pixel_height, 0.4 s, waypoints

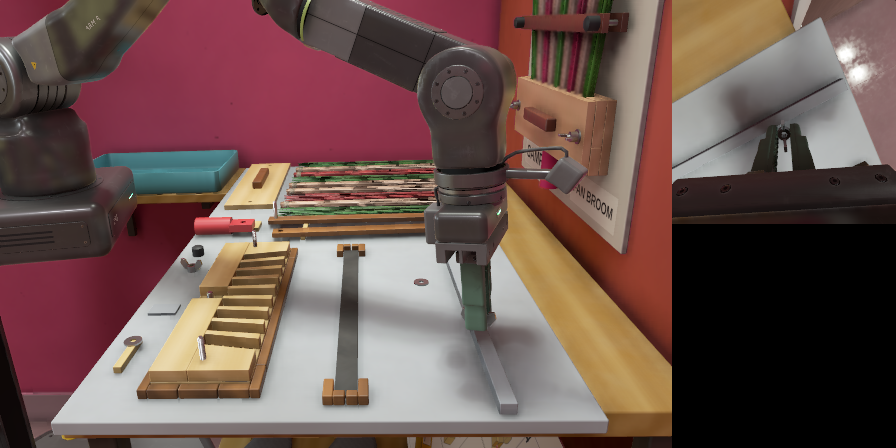R 134 284 503, 8 99 -8, -43 -4 -90, 13. Base. Camera 349, -1 34 94, 100 4 0

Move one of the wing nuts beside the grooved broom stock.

R375329066502572499487 B500500500
